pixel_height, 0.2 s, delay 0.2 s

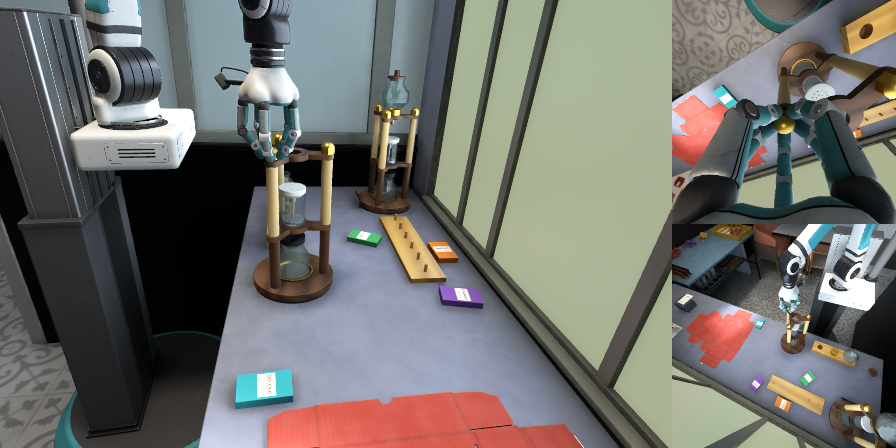R -115 198 719, 0 100 0, 96 0 26, 21, tips 0 -18 147, 18 -6 146, 11 16 146, -11 15 146, -18 -4 147. Base. Camera 531, 2 43 90, 100 -4 0

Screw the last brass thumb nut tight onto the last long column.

R270150334501600500485t500516491i481506488m488484489r512483488l523504486 B500500500
